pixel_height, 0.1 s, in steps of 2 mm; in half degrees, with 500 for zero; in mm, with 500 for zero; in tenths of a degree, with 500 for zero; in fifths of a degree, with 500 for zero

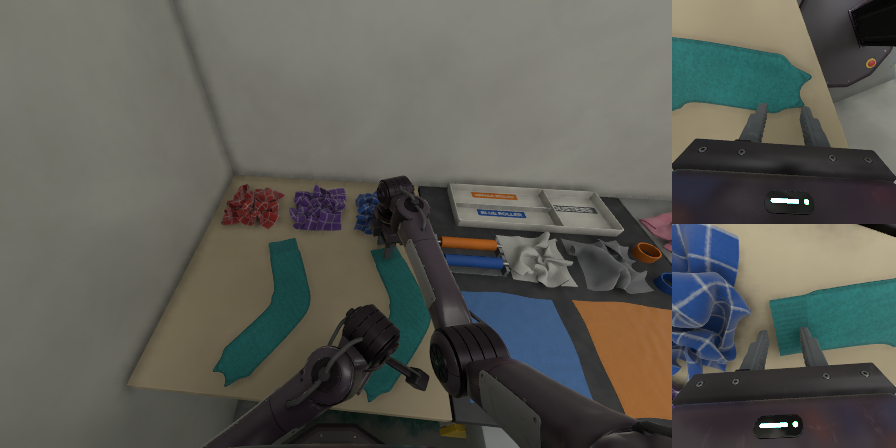R 137 643 473, 1 100 -2, 23 -3 -97, 40. L 55 619 153, 2 100 3, -60 4 -80, 42. Base. Head 0 49. Camera 1466, 0 75 66, 100 0 0

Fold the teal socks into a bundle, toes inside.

R383248409500500500500 L362368424 B500500500
